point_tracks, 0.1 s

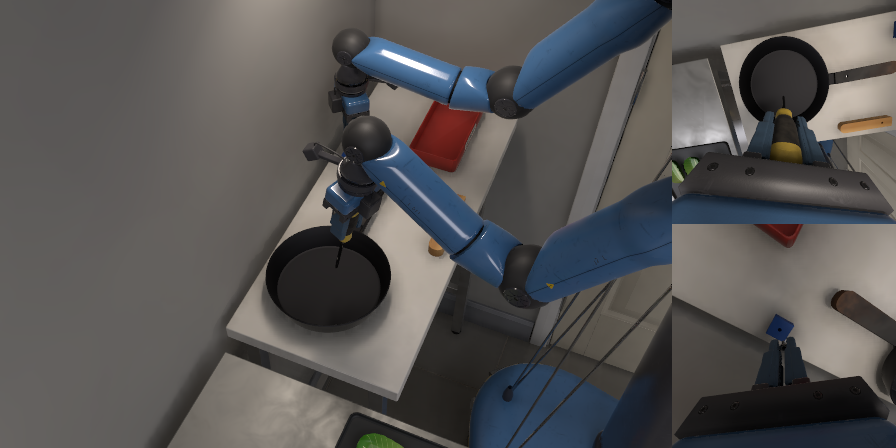R 34 -197 1713, 2 65 76, 29 73 -62, 10. L 18 1 1379, -13 56 82, 70 -54 48, 30. Camera 1279, -2 -64 -77
0: (350.6, 88.0, 1.622)
1: (348.7, 126.8, 1.723)
2: (352.8, 135.9, 1.704)
10: (355.6, 181.6, 1.281)
11: (355.3, 216.0, 1.391)
12: (335.4, 231.5, 1.367)

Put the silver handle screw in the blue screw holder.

0: (350.4, 92.8, 1.640)
1: (349.2, 131.4, 1.740)
2: (351.8, 139.6, 1.723)
10: (355.7, 181.6, 1.281)
11: (353.4, 217.6, 1.388)
12: (337.4, 230.0, 1.369)
